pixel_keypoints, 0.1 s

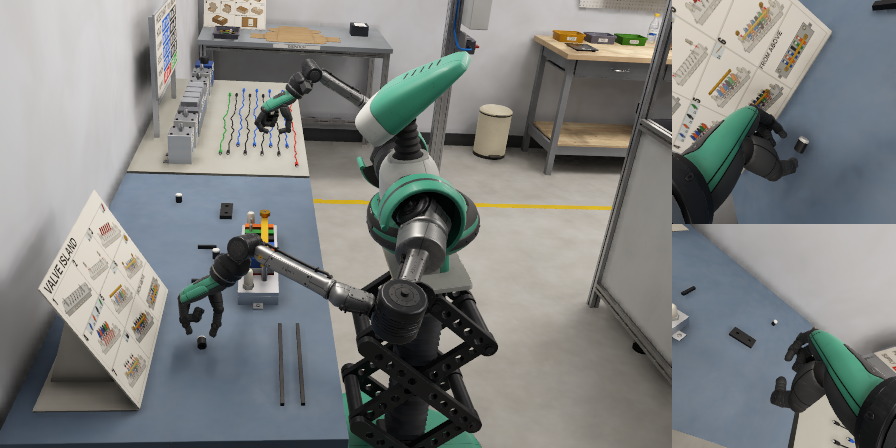R -188 -270 2068, -7 90 42, -99 -2 -11, 16, tips 17 25 106, 17 68 108, 7 44 74, -10 40 66, -21 39 59. L -285 222 1444, -3 97 25, 98 7 -18, 22, tips 15 -21 124, 15 -73 126, 6 -44 74, -10 -40 66, -21 -39 59. Base. Camera 897, 7 -90 -44

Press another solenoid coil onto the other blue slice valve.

R438307500445366500430365500t500500500m500500500r500500499l500500500 L364574502373656501357654500t500497499i500504499m500500500r500500500l500500500 B500500500
